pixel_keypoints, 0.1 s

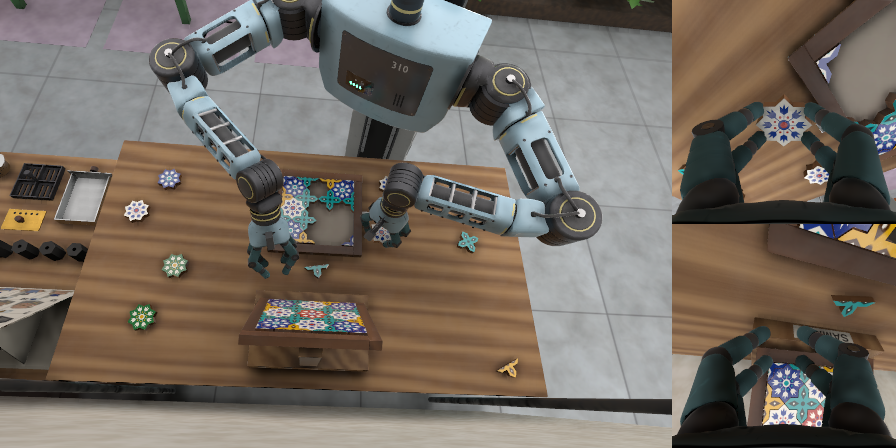R -137 94 841, 3 80 60, 98 -16 16, 27, tips 19 -22 131, 19 21 131, -19 21 131, -19 -21 131. L 113 18 926, -8 42 90, -77 -61 22, 39, tips 19 27 130, 19 -28 131, -19 -28 131, -19 27 131. Base. Camera 897, 8 -42 -91

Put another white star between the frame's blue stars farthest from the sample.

R432499506429564504447562502i500501500m500500500r500500500 L526442522512469518525485522t500490498i500517495m500516496r500484496 B500500500
